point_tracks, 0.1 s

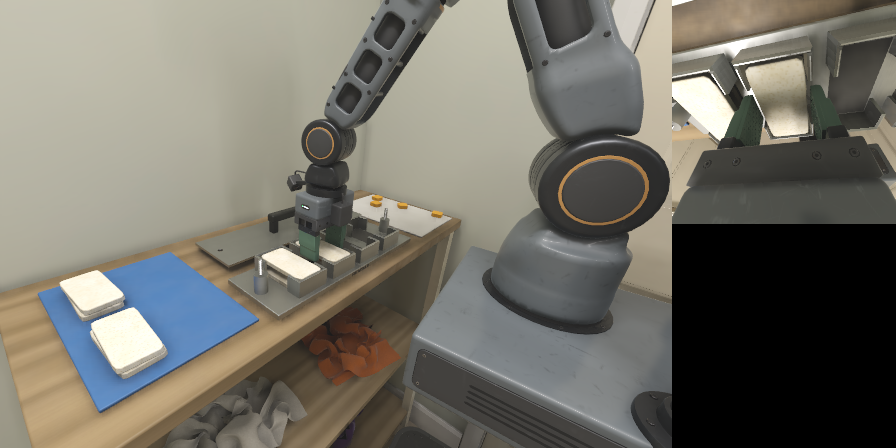R -25 40 574, -8 92 39, 65 -25 72, 56. Base. Camera 1164, 7 -92 -38
0: (325.8, 181.4, 0.528)
1: (306.5, 251.5, 0.547)
2: (334.8, 239.0, 0.601)
base: (0.000, 0.000, 0.000)

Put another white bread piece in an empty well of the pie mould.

0: (326.0, 174.4, 0.524)
1: (306.4, 245.1, 0.543)
2: (334.9, 233.2, 0.598)
